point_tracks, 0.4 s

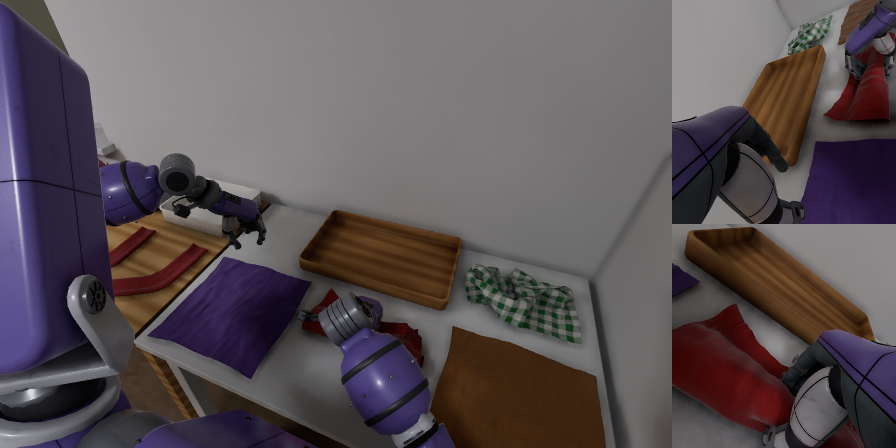R 53 243 779, 4 78 63, 41 -59 70, 30, tips 15 20 125, 21 66 126, 4 64 126, -12 63 122. L -207 43 831, 3 79 61, -96 19 -20, 21, tips 15 -21 124, 15 -72 125, 6 -44 74, -10 -40 66. Base. Camera 1468, -3 -79 -61
0: (358.8, 297.8, 0.703)
1: (354.5, 341.8, 0.761)
2: (362.6, 323.6, 0.796)
3: (0.015, 0.020, 0.125)
4: (0.021, 0.066, 0.126)
5: (0.004, 0.064, 0.126)
6: (-0.012, 0.063, 0.122)
10: (237.6, 199.1, 0.757)
11: (238.9, 242.9, 0.827)
12: (256.5, 239.4, 0.835)
13: (0.015, -0.021, 0.124)
14: (0.015, -0.072, 0.125)
15: (0.006, -0.044, 0.074)
16: (-0.010, -0.040, 0.066)
base: (0.000, 0.000, 0.000)

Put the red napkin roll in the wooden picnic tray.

0: (358.9, 298.0, 0.704)
1: (355.3, 340.1, 0.765)
2: (361.9, 325.5, 0.793)
3: (0.015, 0.023, 0.124)
4: (0.021, 0.063, 0.125)
5: (0.004, 0.054, 0.126)
6: (-0.012, 0.055, 0.122)
10: (237.6, 199.1, 0.758)
11: (239.0, 242.9, 0.827)
12: (256.4, 239.4, 0.835)
14: (0.015, -0.071, 0.126)
